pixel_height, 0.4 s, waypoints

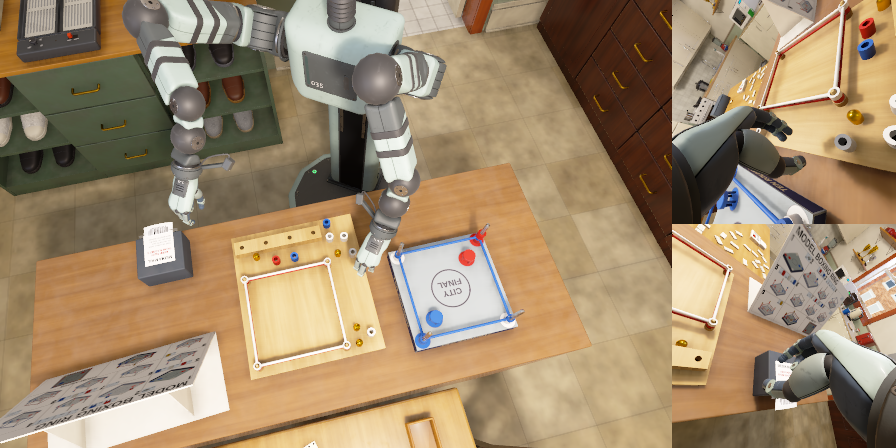R -343 945 442, 0 100 -1, -38 0 -93, 18, tips 13 18 104, 13 61 105, 5 36 62, -8 34 56. L 63 1062 361, 0 100 0, 48 0 88, 32, tips 13 -17 104, 20 -62 105, 6 -62 105, -8 -34 55. Base. Camera 1137, -1 92 40, 100 1 0

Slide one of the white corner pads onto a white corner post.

R196213193500500500501t500500500i500500500m500500500r500500500 L352245063500501500499t500500500i500500500r500500500 B500500500
